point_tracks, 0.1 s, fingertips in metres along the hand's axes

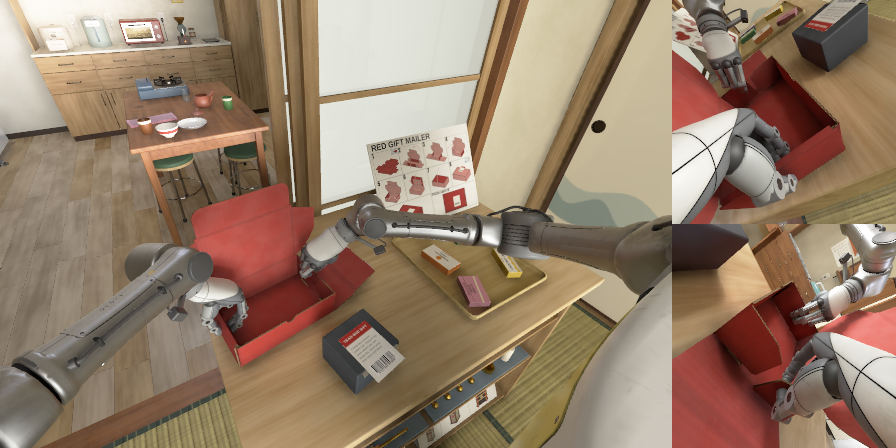R -68 129 861, -37 56 74, -75 28 -59, 0, tips 19 45 122, 21 58 123, 7 48 68, -11 47 60. L -246 229 716, -15 85 51, -78 22 -59, 15, tips 16 -36 133, 25 -67 134, 7 -67 134, -11 -45 64. Base. Camera 667, 1 -80 -60
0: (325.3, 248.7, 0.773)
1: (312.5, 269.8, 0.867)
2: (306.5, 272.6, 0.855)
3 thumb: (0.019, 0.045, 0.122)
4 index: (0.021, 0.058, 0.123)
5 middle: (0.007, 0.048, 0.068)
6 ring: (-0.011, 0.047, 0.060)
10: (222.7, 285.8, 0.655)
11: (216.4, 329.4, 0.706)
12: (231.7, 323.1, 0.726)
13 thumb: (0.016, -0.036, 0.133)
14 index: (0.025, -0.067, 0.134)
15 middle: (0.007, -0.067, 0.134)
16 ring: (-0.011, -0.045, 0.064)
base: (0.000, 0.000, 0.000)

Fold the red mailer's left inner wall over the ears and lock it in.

0: (325.2, 249.2, 0.774)
1: (312.5, 270.2, 0.868)
2: (306.4, 273.0, 0.856)
3 thumb: (0.024, 0.063, 0.113)
4 index: (0.022, 0.042, 0.113)
5 middle: (0.007, 0.048, 0.069)
10: (223.5, 284.9, 0.655)
11: (220.2, 327.2, 0.710)
12: (229.3, 323.5, 0.722)
13 thumb: (0.018, -0.061, 0.123)
14 index: (0.023, -0.056, 0.131)
15 middle: (0.006, -0.056, 0.129)
16 ring: (-0.011, -0.046, 0.061)
